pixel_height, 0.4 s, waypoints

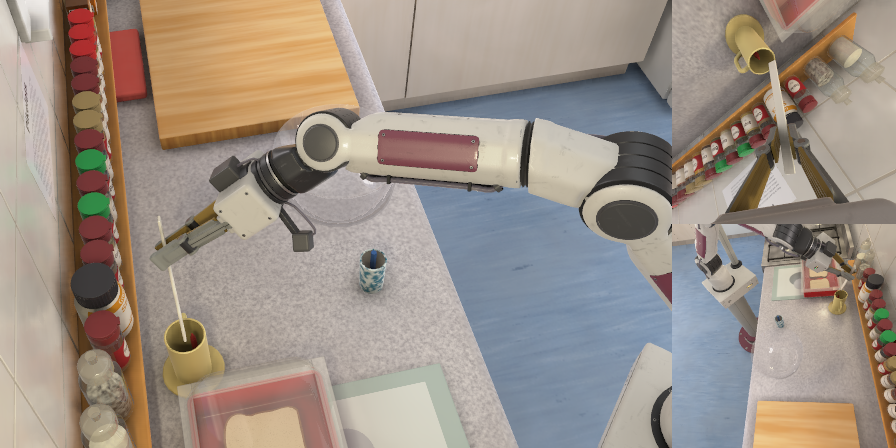R -210 852 626, -77 62 -15, -8 -33 -94, 15. Camera 1117, 1 78 62, 100 -1 0

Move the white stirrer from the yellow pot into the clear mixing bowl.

R173240270500501500485
